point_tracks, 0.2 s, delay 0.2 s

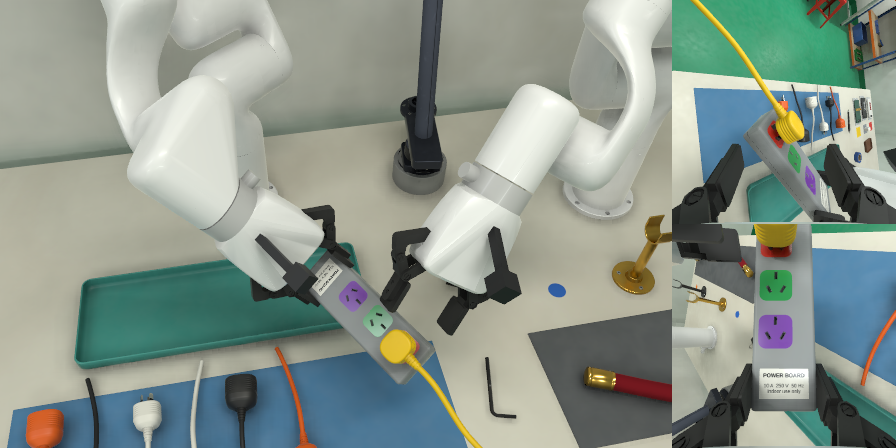R -19 65 831, 67 51 54, -65 76 9, 59. L 102 99 748, -49 85 19, -81 -36 -46, 82. Camera 848, 0 -67 -74
0: (253.2, 226.1, 0.766)
1: (340.5, 249.9, 0.827)
2: (301.3, 295.3, 0.834)
10: (475.2, 220.2, 0.726)
11: (387.8, 293.4, 0.725)
12: (452.5, 319.7, 0.772)

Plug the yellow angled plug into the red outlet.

0: (252.6, 226.1, 0.766)
1: (337.8, 252.6, 0.827)
2: (303.5, 292.7, 0.833)
10: (486.5, 224.8, 0.731)
11: (399.3, 296.3, 0.720)
12: (452.6, 318.4, 0.784)
